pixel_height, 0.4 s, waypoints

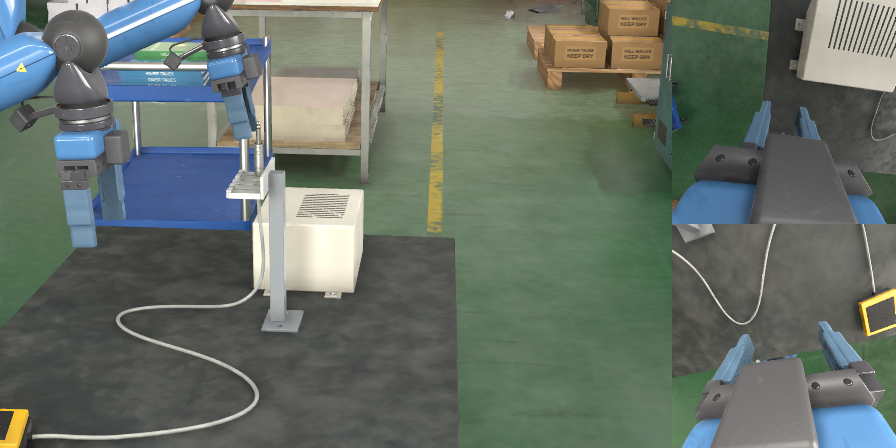R -290 433 1311, 6 100 0, -15 1 -99, 94. L -145 422 1775, 22 98 -2, -14 1 -99, 37. Camera 614, 0 31 95, 100 0 0

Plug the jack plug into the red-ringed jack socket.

R097224182499500500500 L233133207496498465500
